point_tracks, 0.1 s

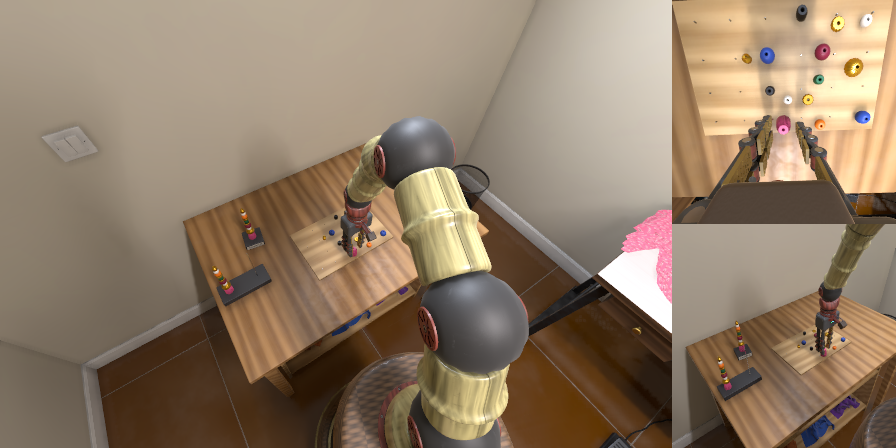R 63 78 1074, 0 58 81, 84 -44 32, 38. Base. Camera 977, 0 -58 -81
0: (354.8, 225.6, 0.976)
1: (346.2, 249.0, 1.065)
2: (359.6, 241.4, 1.083)
base: (0.000, 0.000, 0.000)

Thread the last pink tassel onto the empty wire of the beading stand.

0: (354.7, 226.8, 0.981)
1: (346.2, 250.1, 1.069)
2: (359.6, 242.5, 1.088)
